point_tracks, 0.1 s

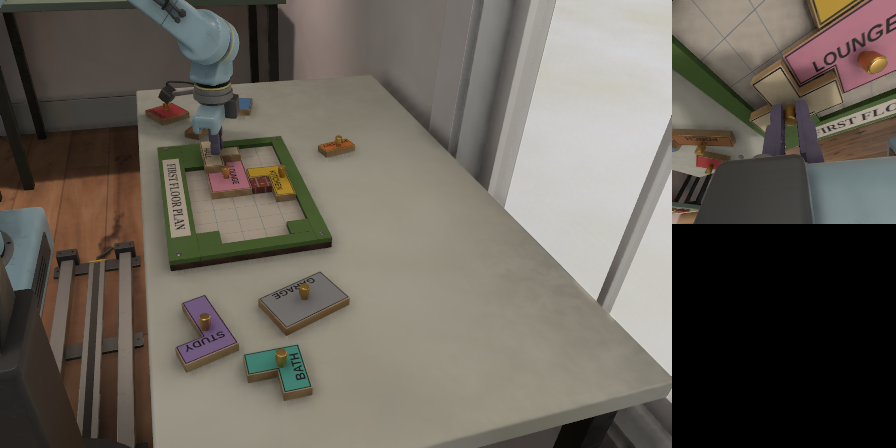R -222 -150 1059, -4 83 56, -4 56 -83, 12. Base. Camera 537, 4 -82 -57
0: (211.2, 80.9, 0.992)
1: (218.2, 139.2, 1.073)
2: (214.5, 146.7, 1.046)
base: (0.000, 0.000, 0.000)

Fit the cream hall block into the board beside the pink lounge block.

0: (212.9, 83.1, 0.994)
1: (219.1, 142.4, 1.070)
2: (216.8, 147.2, 1.053)
